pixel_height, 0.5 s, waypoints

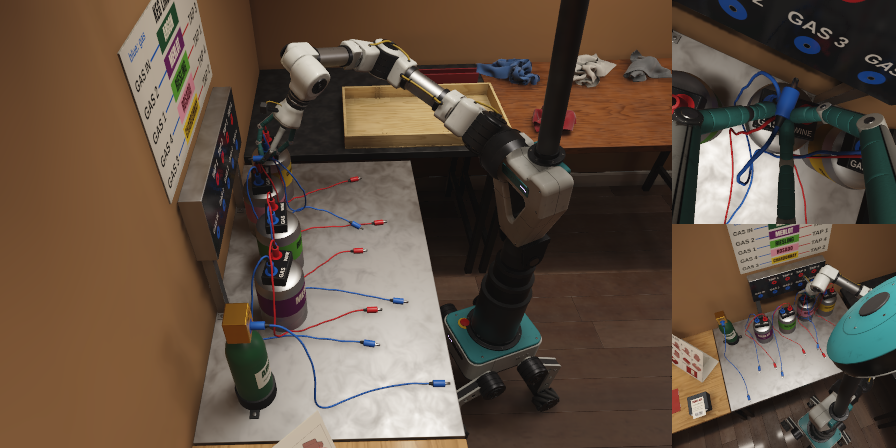R -227 875 1159, -52 86 -1, 6 5 100, 10, tips 0 -15 199, 6 9 198, -5 6 197. Base. Camera 1181, -2 70 71, 100 2 0

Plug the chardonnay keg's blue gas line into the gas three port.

R254160293501499501490t500515495i490489495m508492496 B500500500
